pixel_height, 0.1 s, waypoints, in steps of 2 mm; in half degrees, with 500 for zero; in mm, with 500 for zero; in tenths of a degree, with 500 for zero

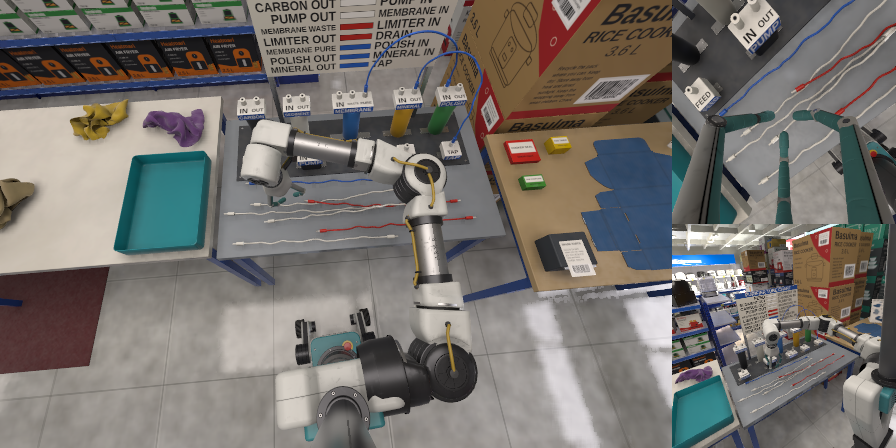R -158 815 419, 3 96 26, 39 23 -89, 32, tips 0 -23 199, 19 11 199, -19 11 199. Base. Camera 1736, 0 93 36, 100 0 0

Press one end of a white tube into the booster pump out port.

R258208445480523507499t500500500i500500500m501500500 B500500500
